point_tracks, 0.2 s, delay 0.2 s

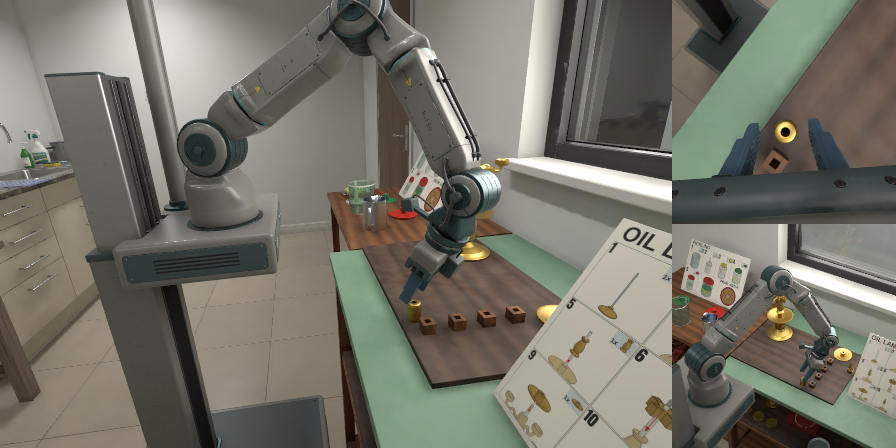R 150 126 665, -26 78 57, 67 -28 69, 48. Base. Camera 422, -6 -94 -32
0: (440.6, 241.8, 0.597)
1: (404.0, 296.4, 0.642)
2: (422.3, 281.7, 0.689)
base: (0.000, 0.000, 0.000)

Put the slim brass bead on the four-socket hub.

0: (440.7, 253.0, 0.604)
1: (404.5, 306.2, 0.649)
2: (422.6, 291.1, 0.696)
